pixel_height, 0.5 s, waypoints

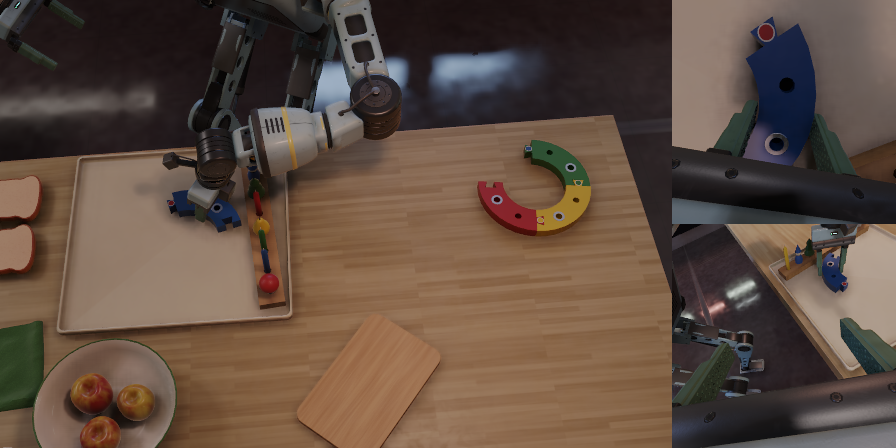R -572 1220 1212, 79 56 -25, -29 -2 -96, 110. L -296 1441 967, -22 97 10, 42 0 91, 54. Base. Camera 1464, -2 84 54, 100 2 0

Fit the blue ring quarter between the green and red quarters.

R063042243 L207199038500501500487 B500500500
